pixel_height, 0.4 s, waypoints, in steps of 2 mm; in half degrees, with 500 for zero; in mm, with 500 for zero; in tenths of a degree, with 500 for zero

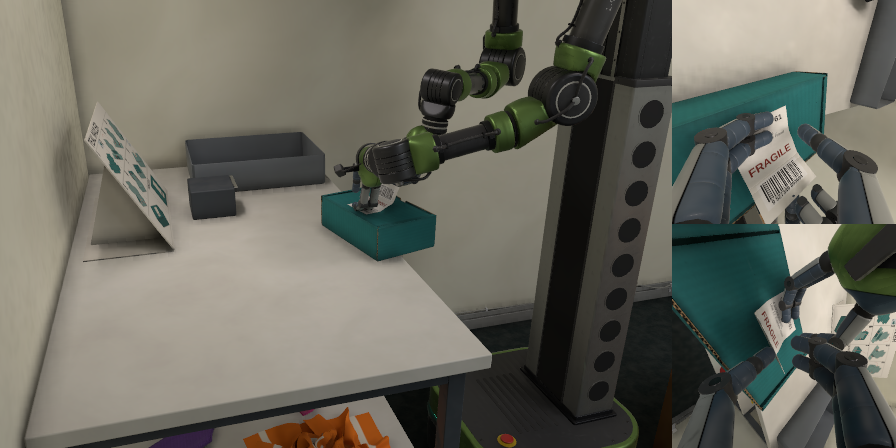R 122 439 1365, -71 67 -19, -65 -74 -17, 17, tips 0 -18 146, 12 16 146, -12 16 147. L 52 472 1335, -20 80 57, -21 -60 77, 26, tips 0 24 145, 12 -20 146, -12 -19 146. Base. Camera 1375, 0 38 93, 100 0 0

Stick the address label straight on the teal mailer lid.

R388177468500500500499t500500499i500500500m500499500 L357198448500500500506t500500500i500494501m500493501 B500500500
